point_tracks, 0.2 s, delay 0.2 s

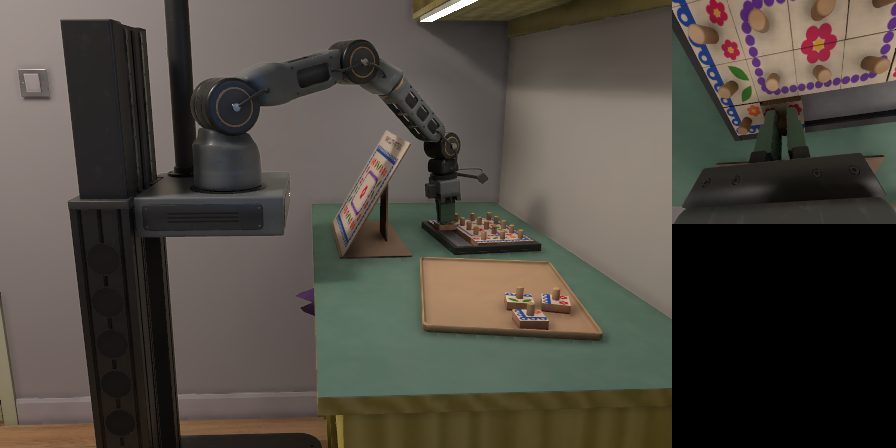R 290 -20 1534, 10 96 25, 16 23 -96, 11. Base. Camera 406, 0 -97 -24
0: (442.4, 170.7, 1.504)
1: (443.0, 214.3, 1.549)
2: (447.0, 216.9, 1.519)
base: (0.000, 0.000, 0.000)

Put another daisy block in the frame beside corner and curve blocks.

0: (441.7, 174.1, 1.509)
1: (443.1, 217.8, 1.549)
2: (445.7, 219.6, 1.529)
